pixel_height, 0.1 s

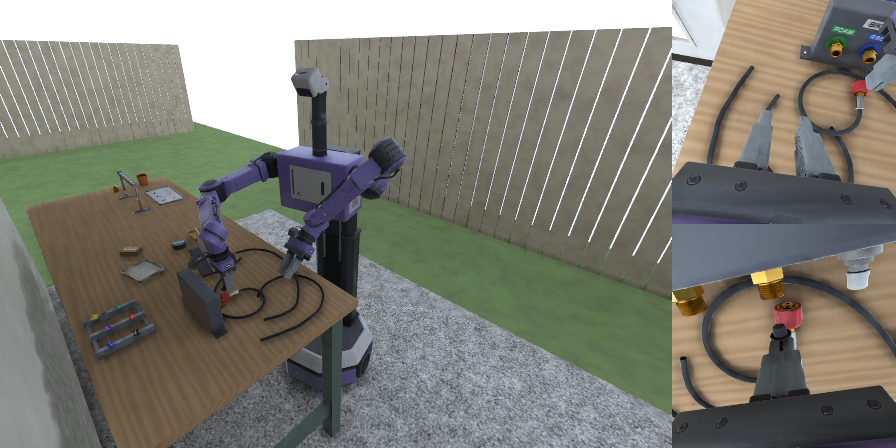R -379 727 921, 6 100 7, -70 0 71, 2. L -169 662 902, -50 71 -50, -71 0 71, 28. Base. Camera 804, 0 46 89, 100 -1 0

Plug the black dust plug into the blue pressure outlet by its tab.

R225284077499499501498 L284272142 B500500500
